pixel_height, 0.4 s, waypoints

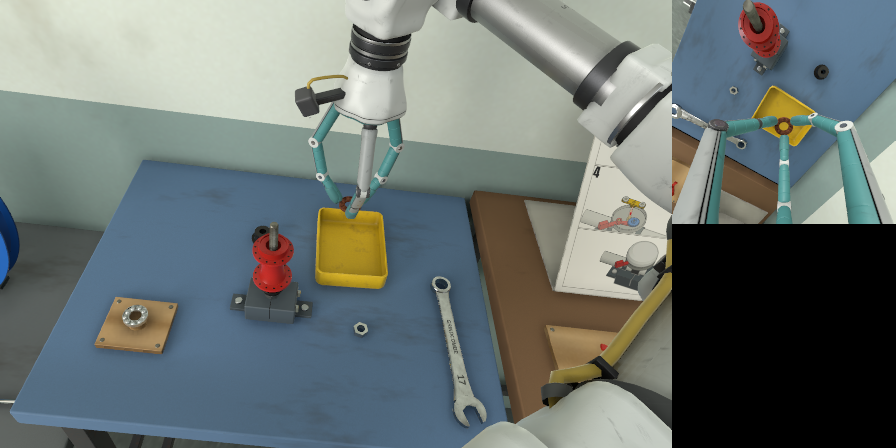R 67 437 469, 0 100 -1, -4 1 100, 24, tips 0 -18 198, 15 9 199, -16 10 199. Camera 554, 8 71 70, 99 -11 0

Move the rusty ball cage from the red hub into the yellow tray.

R354224060501505499485t500508497i488493496m513491496
